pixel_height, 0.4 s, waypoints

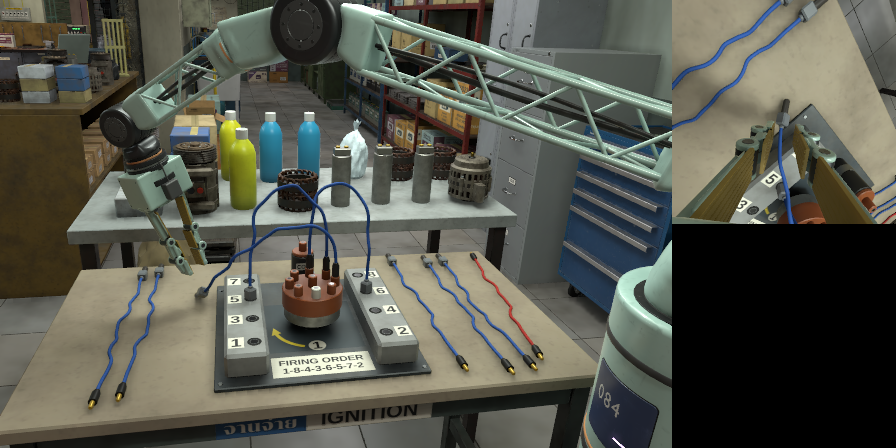R -318 537 1167, 29 95 10, 58 -26 77, 31. Base. Camera 655, 1 35 94, 100 -3 0

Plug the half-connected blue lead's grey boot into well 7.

R184270103536469471499 B500500500
